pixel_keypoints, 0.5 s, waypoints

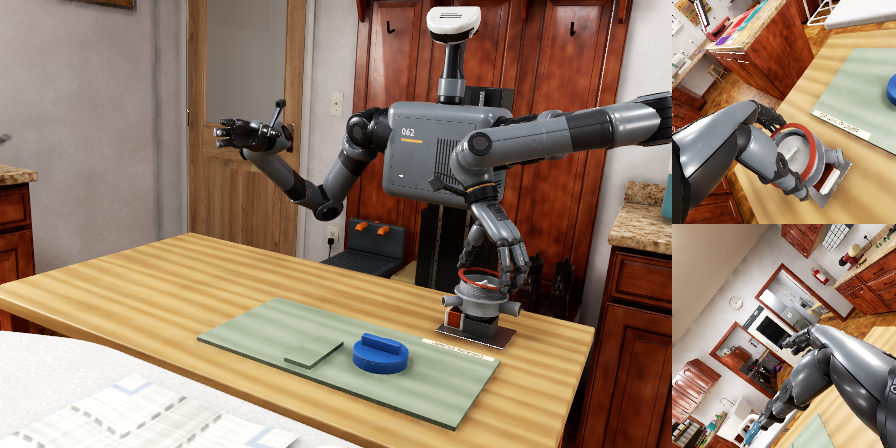R -187 -202 1250, 34 20 -92, -93 -5 -35, 96, tips 17 -13 122, 29 106 123, 6 107 125, -18 107 121. L 278 95 1074, -14 94 31, -58 -33 74, 92, tips 17 8 123, 28 -100 124, 6 -101 125, -17 -94 121. Base. Camera 455, 6 -97 -24

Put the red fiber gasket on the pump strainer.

R404356500t500500500 L659488502626562497666594508t500492502i499506502m500502500r500501500 B500500500
